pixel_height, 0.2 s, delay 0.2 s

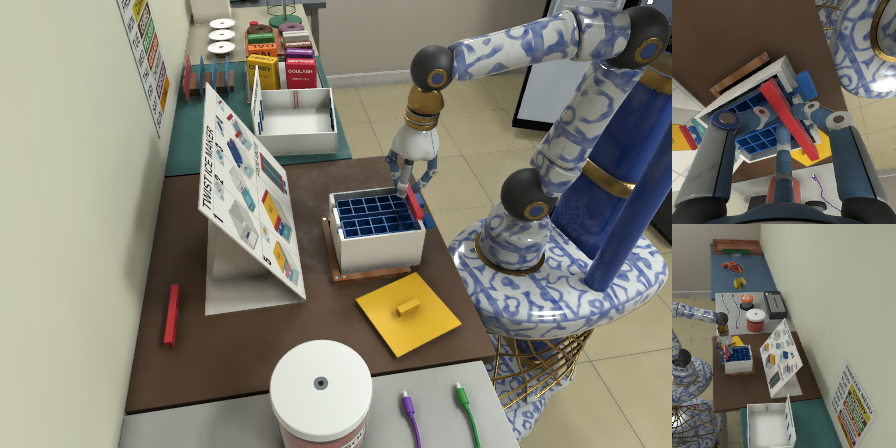R 137 596 740, -9 100 0, 64 6 -76, 18, tips 0 -17 146, 16 9 146, -14 8 145. Base. Camera 731, 0 69 73, 100 1 0

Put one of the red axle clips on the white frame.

R409190127501499498485t500502499i495496498m503499499 B500500500
